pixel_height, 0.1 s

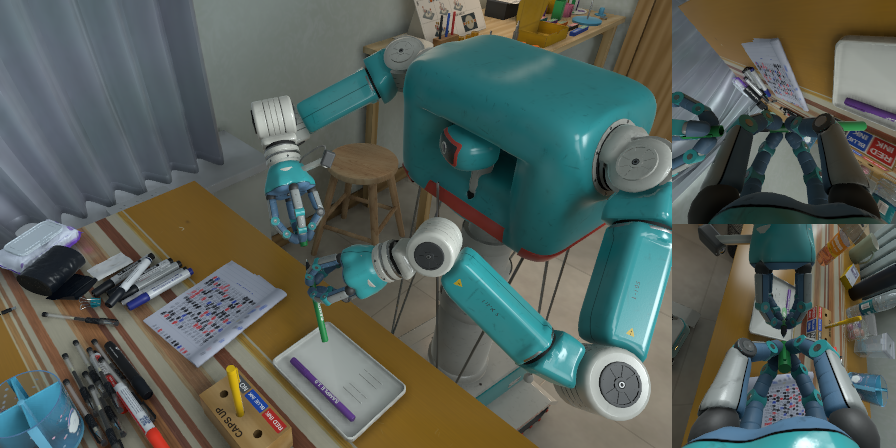R -57 505 614, 24 66 -72, -95 2 -30, 5, tips 0 -10 121, 11 0 122, 0 8 121, -8 0 121. L -32 556 552, -80 56 20, 56 82 -6, 8, tips 0 11 121, 12 0 121, 0 -11 121, -11 0 122. Base. Camera 680, 0 61 79, 100 0 0

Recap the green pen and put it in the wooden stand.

R301238172500500500495t502527477i461495458m507474480r527492478 L315282128500500500492t500477484i462499461m501538459r537499461 B500500500
